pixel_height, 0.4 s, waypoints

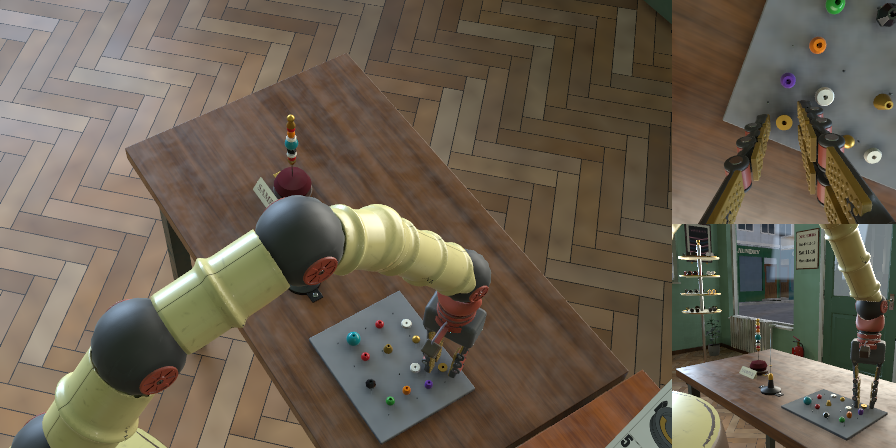R 217 1568 851, -1 100 0, -86 -1 51, 28. Camera 1602, 1 81 59, 100 -2 0

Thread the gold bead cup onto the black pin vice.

R443362031500500500500
